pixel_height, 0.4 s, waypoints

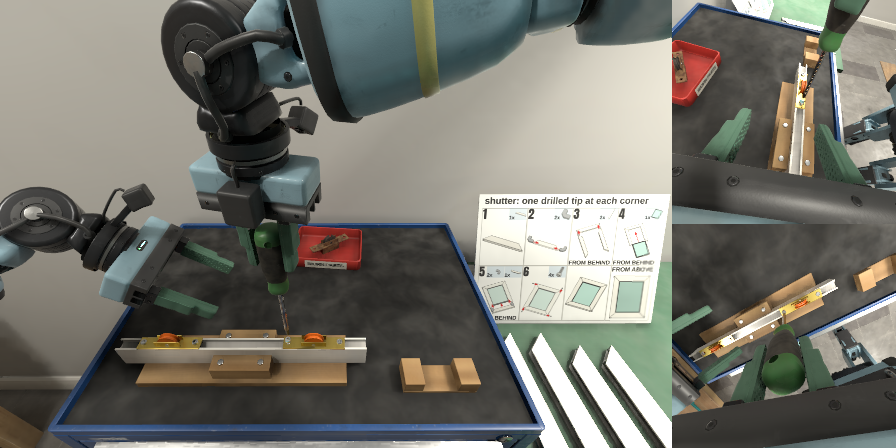R -73 245 254, 1 100 1, 97 -1 -25, 34. L -172 338 288, 82 57 1, -1 2 -100, 70. Base. Head 0 38. Camera 482, 0 61 79, 100 0 0

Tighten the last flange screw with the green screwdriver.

R273256234499390501468 L216287142499500500500 B500500500 E498502
